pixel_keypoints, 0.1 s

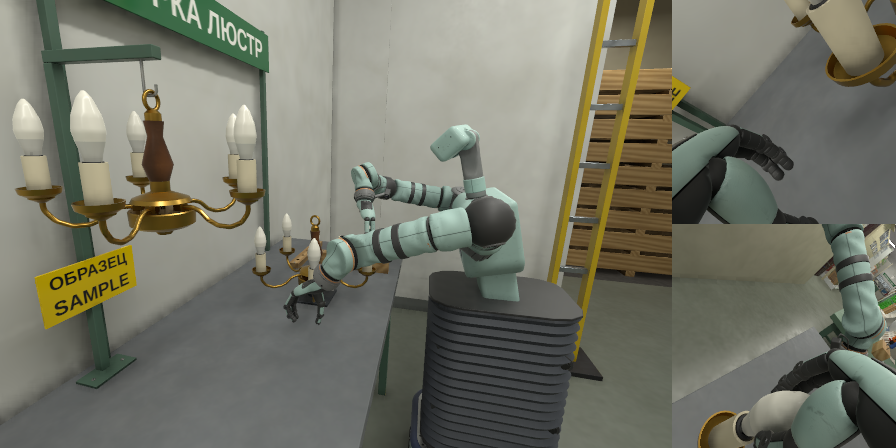R 98 44 1018, -2 97 25, -2 25 -97, 29, tips 12 19 104, 20 61 105, 5 60 105. L -71 225 807, -2 97 24, 97 8 -25, 45, tips 12 -10 104, 20 -68 105, 6 -68 105. Base. Camera 498, 2 -97 -24

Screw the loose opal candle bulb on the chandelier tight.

R533462500533518491530522508t502517496i499490498m500491498 L469569499484643498456636500t500499500i500500500m500500500 B500500500
